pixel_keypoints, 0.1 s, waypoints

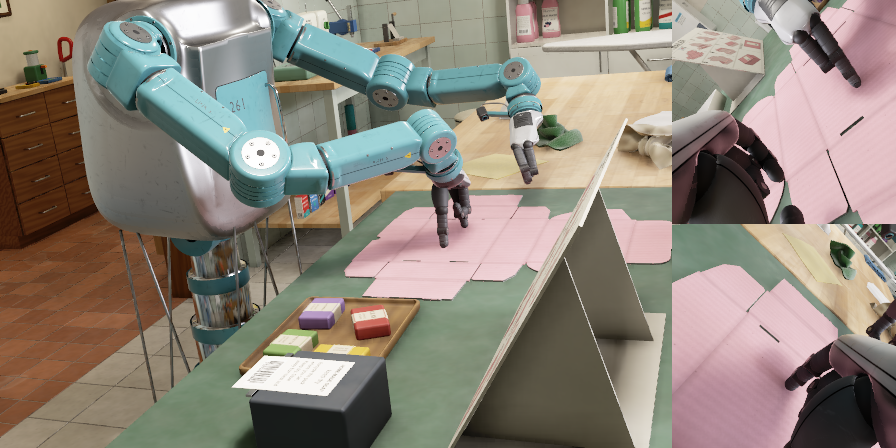R 210 11 1548, 13 95 29, 46 -32 83, 62, tips 16 -6 124, 15 98 125, 6 44 74. L 365 -74 1644, 21 97 13, 22 -17 96, 14, tips 17 -26 106, 17 -67 107, 6 -44 74. Base. Camera 501, -13 -95 -29

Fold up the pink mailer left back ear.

R612422501610530503625509500t498503501i500503500m500500500 L681374506692464508692469505t500500500i499499500m500500500 B500500500
